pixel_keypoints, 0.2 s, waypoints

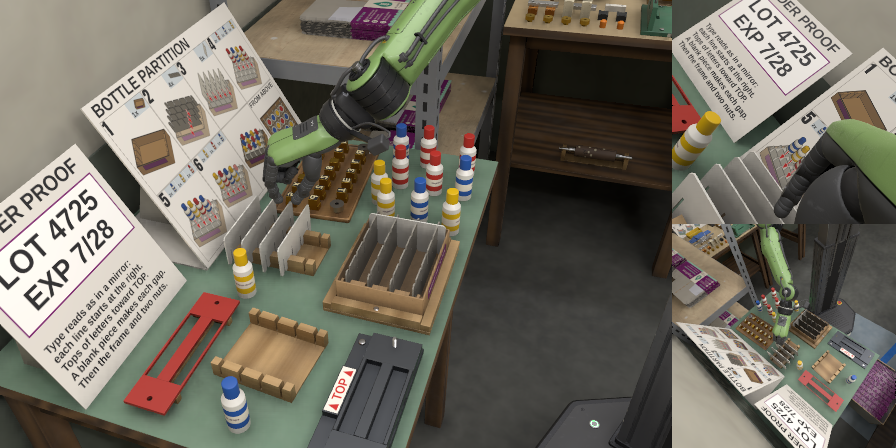R -74 -42 1006, -16 72 68, -98 -5 -17, 3, tips 15 33 125, 16 60 125, 7 44 74, -10 40 66. Base. Camera 688, -5 -78 -62

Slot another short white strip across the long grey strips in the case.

R446367498445459501430456503t500500500i499500500m500500500r500500499 B500500500
